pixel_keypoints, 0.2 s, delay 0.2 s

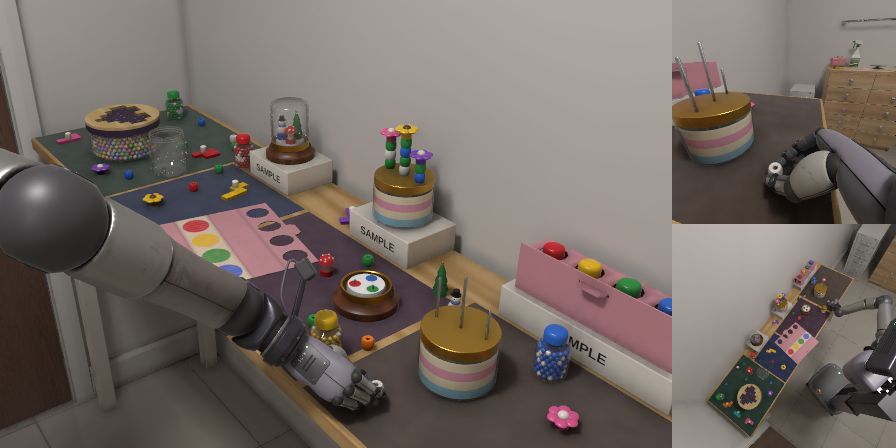R 46 202 889, 63 43 65, 50 41 -76, 4, tips 13 28 104, 13 52 105, 5 37 59, -9 34 52. Base. Camera 609, 1 -88 -47

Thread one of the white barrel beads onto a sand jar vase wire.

R472684491531723490539736493t501514495i502486495m500500495r500500497
